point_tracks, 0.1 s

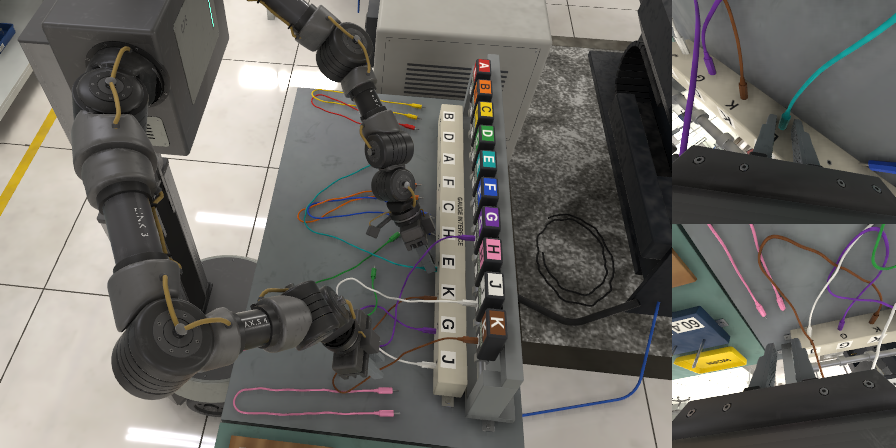R 76 264 1098, 49 56 67, 11 -80 59, 22. L 213 91 1341, 43 84 33, 9 -40 91, 22. Base. Camera 1178, 1 -59 -81
0: (344.9, 336.7, 1.018)
1: (374.8, 375.2, 1.086)
2: (376.3, 354.0, 1.111)
10: (408.0, 218.5, 1.302)
11: (428.0, 258.7, 1.361)
12: (429.0, 267.2, 1.322)
base: (0.000, 0.000, 0.000)

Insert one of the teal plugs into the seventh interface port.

0: (344.1, 336.2, 1.018)
1: (374.1, 374.7, 1.086)
2: (375.7, 353.5, 1.110)
10: (407.1, 218.4, 1.303)
11: (427.4, 258.5, 1.361)
12: (428.4, 267.0, 1.323)
